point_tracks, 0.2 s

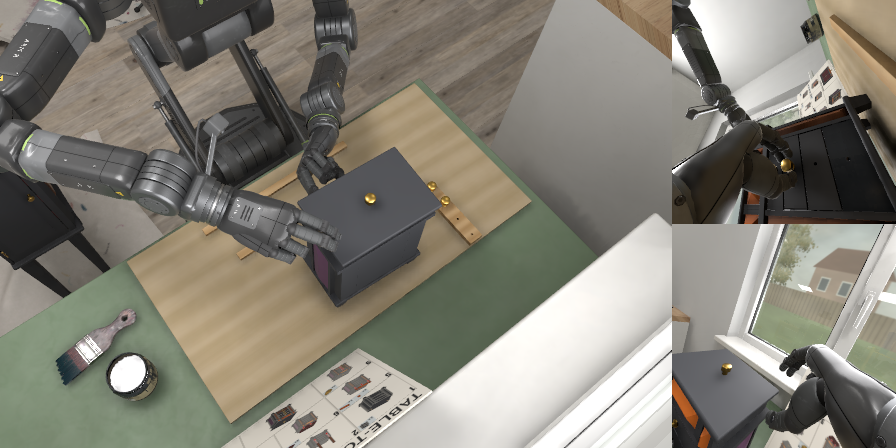R -34 15 877, 60 33 73, 71 20 -67, 60, tips 15 9 125, 24 84 125, 7 84 126, -10 40 66, -22 39 59. L 8 -47 1075, 60 74 -31, 74 -36 56, 20, tips 16 -29 125, 24 -64 126, 6 -64 126, -10 -39 65, -21 -39 59. Base. Camera 1887, 1 -43 -90
0: (254.9, 204.8, 0.789)
1: (293.8, 228.0, 0.904)
2: (331.3, 239.3, 0.850)
3: (0.015, 0.009, 0.125)
4: (0.024, 0.084, 0.125)
5: (0.007, 0.084, 0.126)
6: (-0.010, 0.040, 0.066)
7: (-0.022, 0.039, 0.059)
10: (300.7, 149.9, 1.112)
11: (347.4, 193.0, 1.086)
12: (331.1, 200.4, 1.064)
13: (0.016, -0.029, 0.125)
14: (0.024, -0.064, 0.126)
15: (0.006, -0.064, 0.126)
16: (-0.010, -0.039, 0.065)
17: (-0.021, -0.039, 0.059)
base: (0.000, 0.000, 0.000)

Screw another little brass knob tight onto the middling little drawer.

0: (254.9, 204.6, 0.789)
1: (293.7, 227.8, 0.904)
2: (331.4, 239.2, 0.850)
3: (0.014, 0.009, 0.125)
4: (0.024, 0.085, 0.125)
7: (-0.021, 0.039, 0.059)
10: (300.3, 150.1, 1.112)
11: (346.7, 193.2, 1.085)
12: (331.1, 200.4, 1.064)
13: (0.015, -0.033, 0.125)
14: (0.024, -0.061, 0.126)
15: (0.006, -0.061, 0.126)
16: (-0.010, -0.039, 0.066)
